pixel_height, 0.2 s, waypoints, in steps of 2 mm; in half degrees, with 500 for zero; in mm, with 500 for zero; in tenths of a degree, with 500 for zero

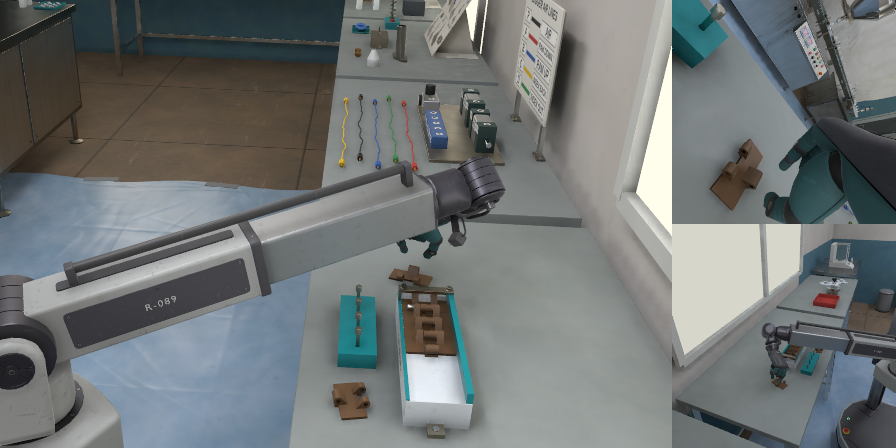R 177 652 1222, 15 91 40, -93 0 36, 13, tips 15 25 122, 15 70 123, 7 36 87, -9 32 78, -18 32 70. Base. Camera 1583, 2 44 90, 100 -4 0

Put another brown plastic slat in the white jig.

R414253462500500500499t500500500i500501500m500500499r500500500l501501500 B500500500
